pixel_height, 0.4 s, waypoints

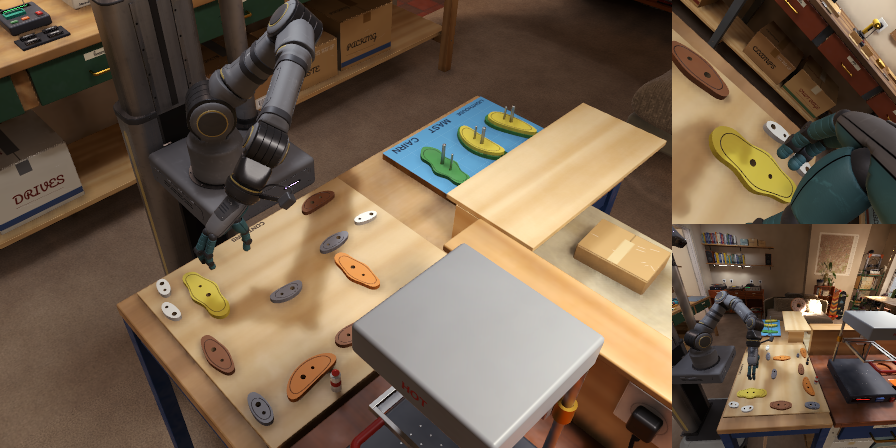R -211 825 797, 0 100 0, -83 0 -56, 58, tips 13 4 105, 18 75 105, 3 75 105. Base. Camera 916, -2 69 73, 100 2 0

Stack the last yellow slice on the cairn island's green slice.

R201280043500501500501t500501500i500501500m500500500 B500500500
